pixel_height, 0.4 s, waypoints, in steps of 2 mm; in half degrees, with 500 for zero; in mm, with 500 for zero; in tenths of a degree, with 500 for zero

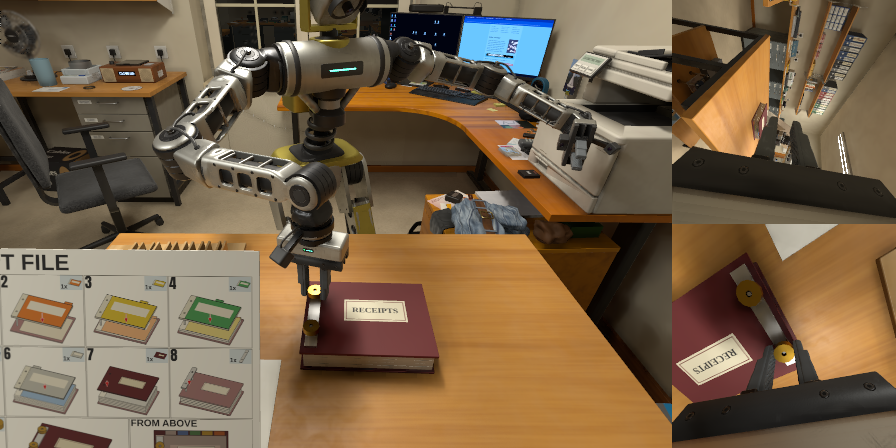R -36 458 482, 0 100 -1, -96 0 28, 26. L 574 339 792, -44 11 -89, -9 -99 -8, 19. Base. Camera 1327, 0 55 84, 100 -1 0

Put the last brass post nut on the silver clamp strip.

R314288435500603500474 L578160494
